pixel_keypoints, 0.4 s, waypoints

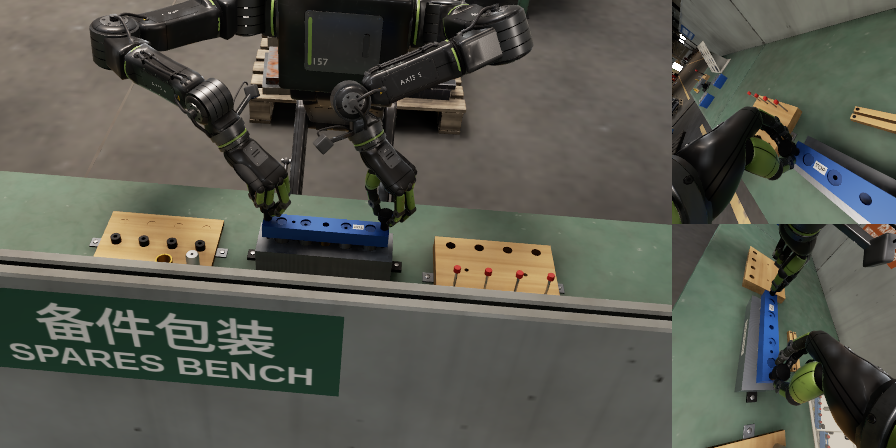R -128 -36 1401, -5 74 68, 87 36 -34, 18, tips 13 31 123, 25 63 125, 6 64 124, -10 40 62, -21 39 56. L 92 -19 1394, -4 73 69, -79 -44 42, 19, tips 15 -30 124, 24 -65 125, 6 -64 124, -10 -40 63, -21 -40 56. Base. Camera 1869, 4 -73 -68

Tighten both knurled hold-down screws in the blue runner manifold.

R430392500428464501432475499t505521493i497488496m499489496r500501496l500501497 L555409499548477499551491499t502476491i498512496m500509496r500500496l500500497 B500500500
